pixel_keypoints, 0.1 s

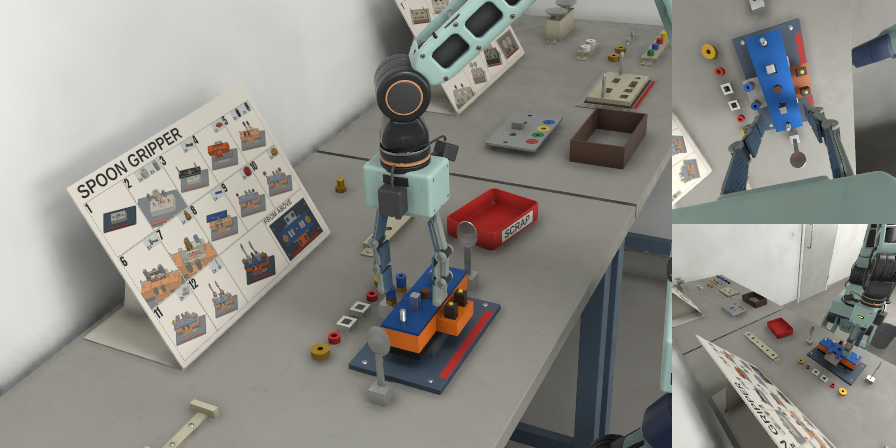R 102 80 1278, 8 87 48, 87 17 -46, 68. Base. Camera 814, -8 -87 -48

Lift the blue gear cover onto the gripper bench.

R571485506 B500500500
